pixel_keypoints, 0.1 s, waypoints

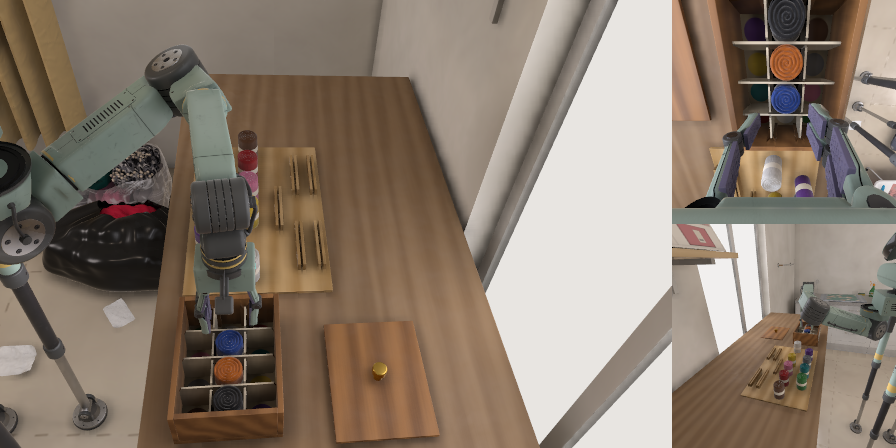R -170 146 904, -9 69 72, -99 2 -14, 60. Base. Camera 887, 8 -69 -72

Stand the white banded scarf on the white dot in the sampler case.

R394521533423592530374595531 B500500500
